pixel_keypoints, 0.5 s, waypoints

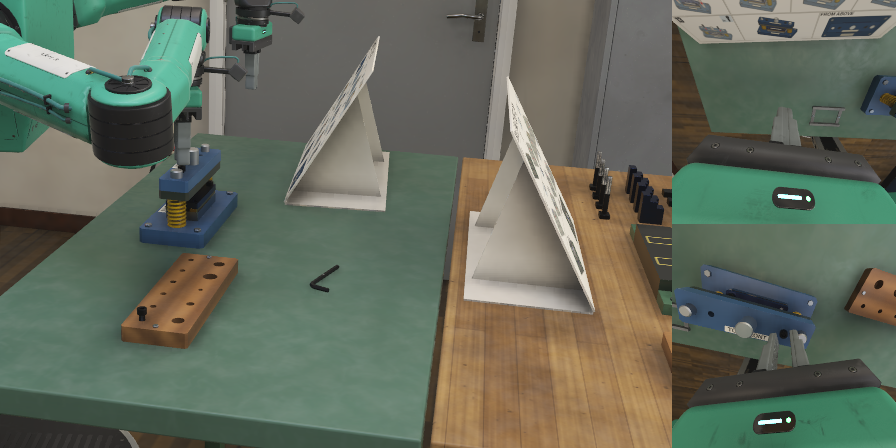R -256 -114 1597, -6 94 34, 29 34 -90, 18. L -173 -289 1972, -5 94 33, -27 31 -91, 0. Base. Camera 582, 5 -94 -34

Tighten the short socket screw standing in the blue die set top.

R347302503337405498355411508 L417201500
